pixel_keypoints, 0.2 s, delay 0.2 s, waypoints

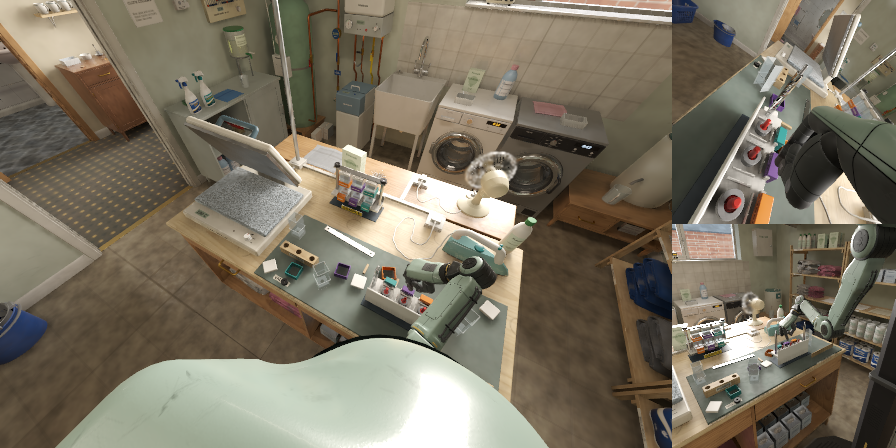R 277 230 856, 1 64 77, -78 -48 41, 0, tips 27 53 96, 23 58 149, 8 52 90, -14 49 80. Base. Camera 944, 0 -63 -78

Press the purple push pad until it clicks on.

R582570503576596504571592504t500500500i500499500m501500500r500499501 B500500500
